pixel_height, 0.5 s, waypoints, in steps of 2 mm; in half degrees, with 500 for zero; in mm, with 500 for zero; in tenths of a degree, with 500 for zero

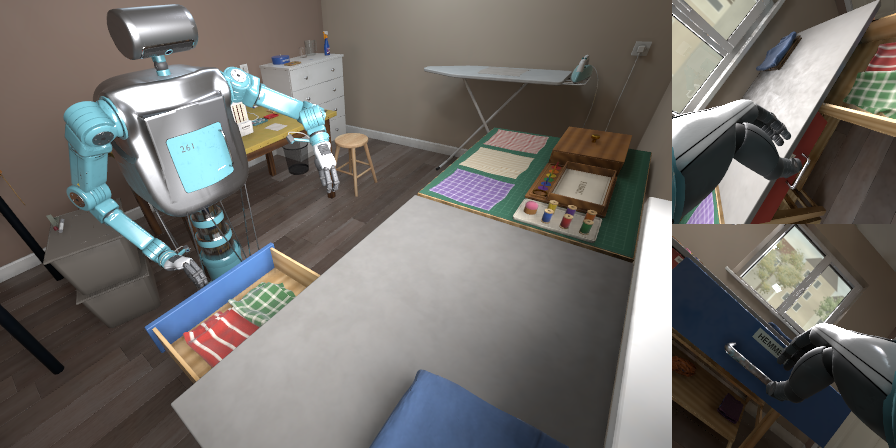R -506 751 755, 58 71 -41, 57 -71 -41, 33, tips 15 23 125, 21 71 126, 4 70 125. L -66 509 937, 0 100 0, -45 0 89, 34, tips 15 -23 124, 21 -71 125, 4 -71 125. Base. Camera 1461, -4 58 81, 100 7 0

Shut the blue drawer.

R209293339500500500499t500500500m500501500 L326185476500500500501t500500500i500500500m500500500
